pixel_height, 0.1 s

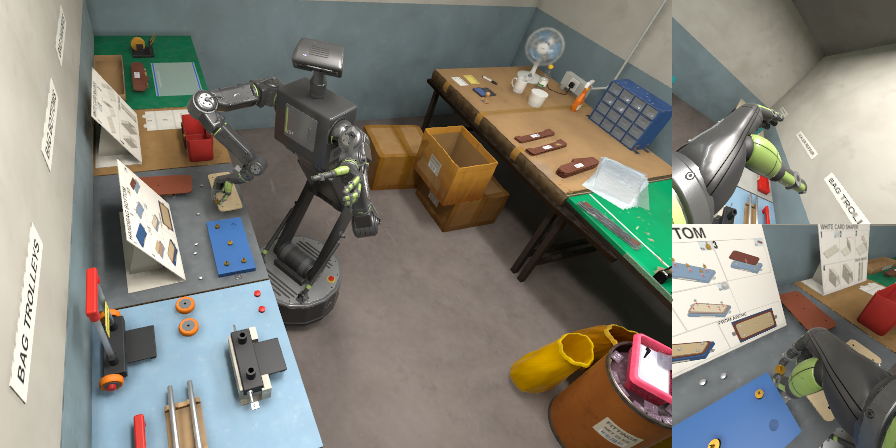R -297 1205 1290, -27 85 -46, -86 0 51, 5, tips 16 33 124, 16 60 125, 7 45 63, -10 43 56, -22 41 51. L 95 741 897, -73 -8 -68, -68 22 70, 96, tips 15 12 123, 21 -106 124, 4 -106 125, -13 -107 122, -28 -104 102. Base. Camera 1332, 10 70 71, 99 -15 0

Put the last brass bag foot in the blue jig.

R225207100499481499495t501513496i502487496m500499500r500500500l500500500 L329185591500500500500 B500500500
